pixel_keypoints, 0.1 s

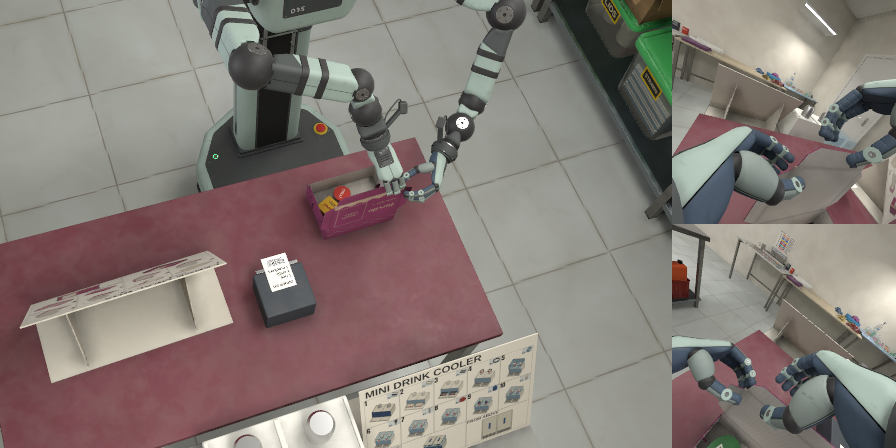R 131 -103 1894, 12 34 93, 37 86 -36, 31, tips 12 17 104, 18 61 106, 3 61 105, -11 62 102. L 163 -85 1953, -94 35 -2, -34 -90 28, 19, tips 13 -23 104, 18 -55 105, 3 -55 105, -10 -54 102. Base. Camera 1876, 11 -43 -90

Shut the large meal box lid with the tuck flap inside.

R553399502551416502561447501t500500500i500500500m500499500r500501500 L613419500562437499567455500t500498500i500503500m500504500r500502500 B500500500
